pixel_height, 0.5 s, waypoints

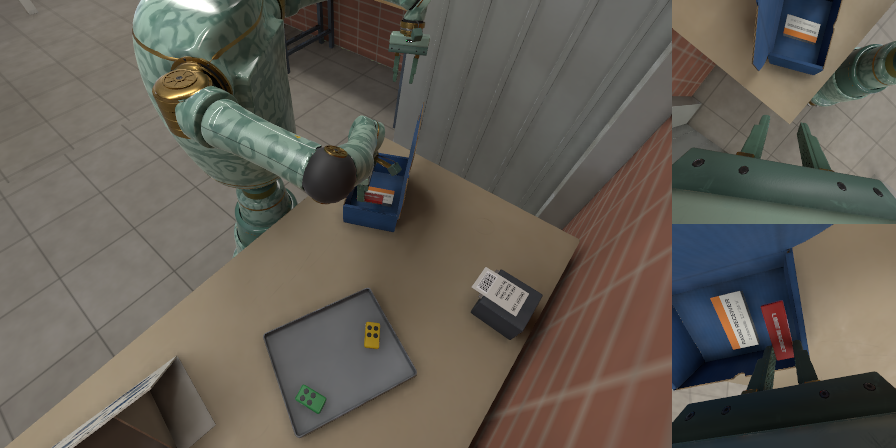R 61 723 627, 0 100 -1, -25 -1 -97, 25. L 197 566 960, -7 97 -25, -97 -1 24, 39. Base. Camera 836, -2 81 58, 100 2 0

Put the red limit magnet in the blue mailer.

R360205026501501499486 L402077270500500500500 B500500500
